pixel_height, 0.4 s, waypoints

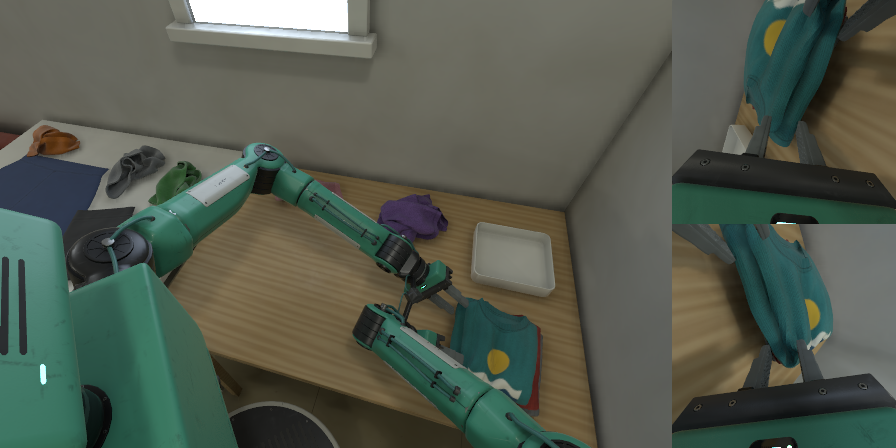R 210 798 268, 81 57 -11, 51 -79 -33, 34. L 250 798 393, 74 57 -36, -61 79 -1, 34. Base. Camera 871, -4 77 64, 100 5 0

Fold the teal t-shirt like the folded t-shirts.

R437351085502498509499 L445298086503502509499 B500500500
